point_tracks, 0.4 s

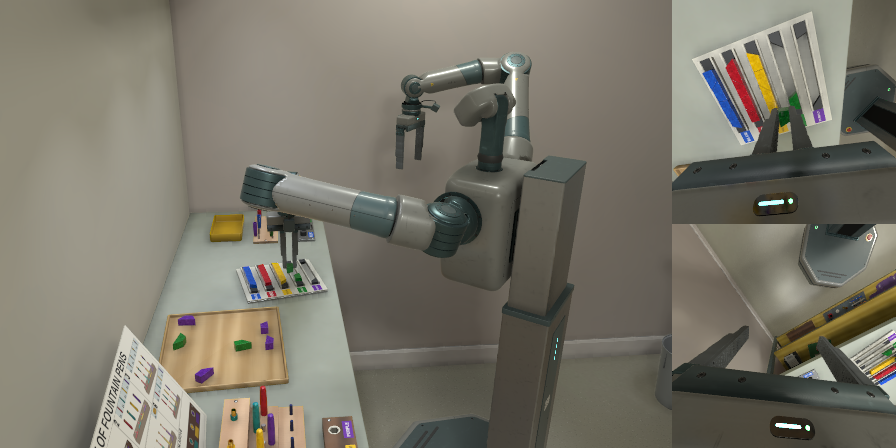R 257 -222 2093, 0 93 38, -56 31 -77, 128. L -143 122 1839, 0 93 37, 99 -5 13, 19. Base. Camera 886, 0 -93 -38
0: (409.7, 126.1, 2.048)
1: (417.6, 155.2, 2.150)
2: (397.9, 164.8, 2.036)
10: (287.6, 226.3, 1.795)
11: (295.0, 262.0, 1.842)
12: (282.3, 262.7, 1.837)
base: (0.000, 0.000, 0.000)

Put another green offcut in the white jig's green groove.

0: (409.8, 126.1, 2.048)
1: (417.7, 155.2, 2.150)
2: (398.0, 164.8, 2.036)
10: (291.9, 223.8, 1.840)
11: (295.8, 258.5, 1.888)
12: (289.6, 259.3, 1.882)
